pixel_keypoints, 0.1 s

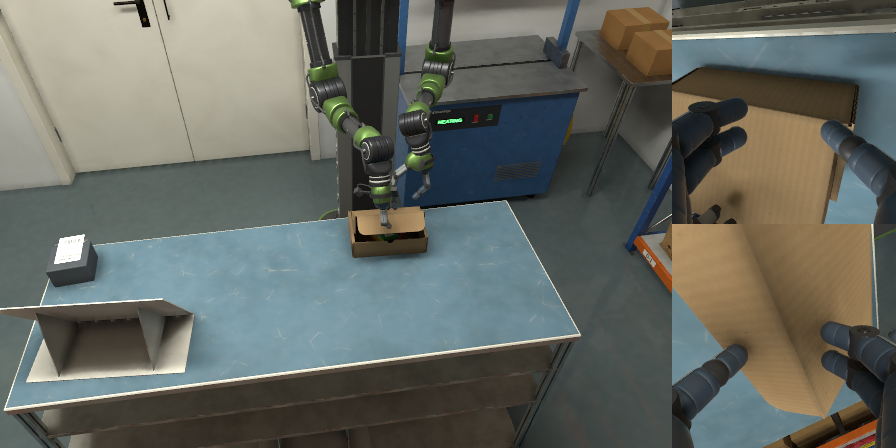R 164 -26 1611, 27 55 79, 16 -83 53, 52, tips 0 -35 145, 12 34 147, -12 34 147. L 231 -106 1749, -34 84 43, 94 30 15, 52, tips 0 35 145, 12 -34 146, -12 -34 146. Base. Camera 2055, -3 -72 -69

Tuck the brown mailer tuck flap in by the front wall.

R544450500551498502554473499t500500501i500500500 L577408515575461512554453513i500500500m500500500 B500500500
